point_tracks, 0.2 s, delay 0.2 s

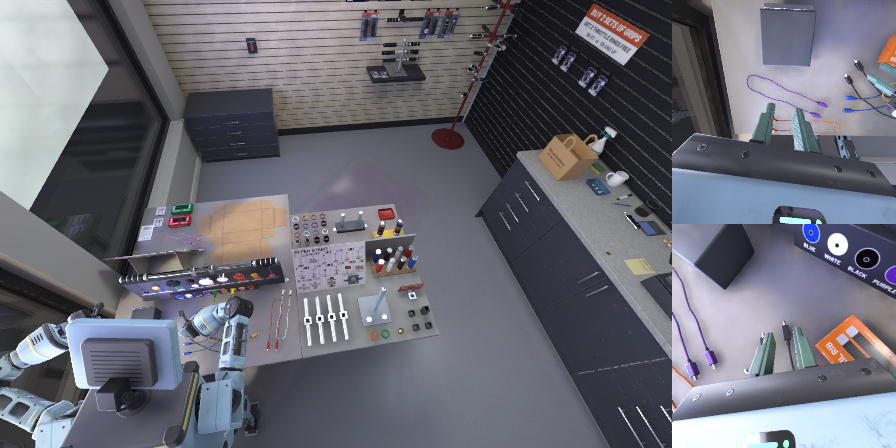R -795 534 1511, -55 17 82, 54 -68 50, 26. L -1028 498 1311, -3 50 87, 100 5 1, 26. Base. Camera 1642, 3 -57 -82
0: (189.7, 325.3, 1.412)
1: (183.6, 326.1, 1.499)
2: (190.4, 318.8, 1.522)
10: (96.4, 325.0, 1.207)
11: (119.4, 330.0, 1.311)
12: (109.6, 329.6, 1.311)
base: (0.000, 0.000, 0.000)

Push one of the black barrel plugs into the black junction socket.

0: (192.1, 327.0, 1.454)
1: (186.1, 327.5, 1.542)
2: (192.9, 320.5, 1.564)
10: (96.5, 324.9, 1.207)
11: (119.5, 330.0, 1.311)
12: (109.7, 329.5, 1.311)
